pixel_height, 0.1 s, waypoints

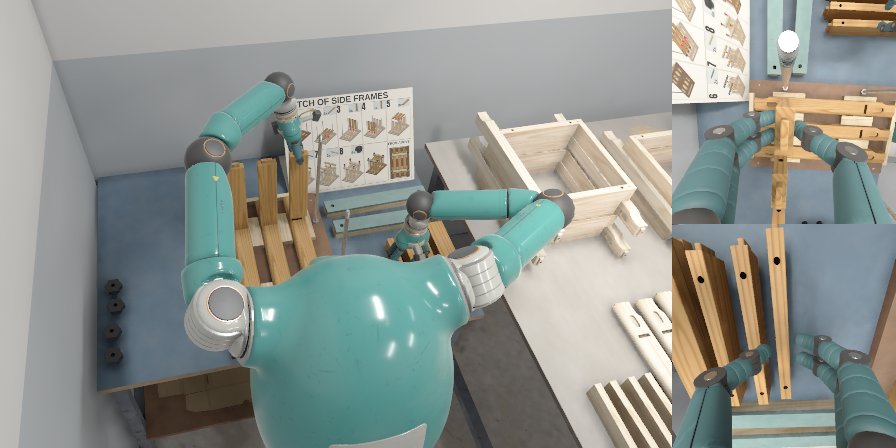R 274 1265 950, 0 100 1, -97 0 -26, 27, tips 0 -23 145, 12 21 147, -12 21 147. L -30 1059 1132, 21 98 7, 25 2 -97, 13, tips 0 16 144, 12 -14 146, -12 -14 146. Base. Camera 1360, 5 76 65, 100 -7 0

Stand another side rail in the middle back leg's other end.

R404266073501501501499t500501500i500500500m500500500 L297156297500500500487t500479489i500516493m500518493 B500500500
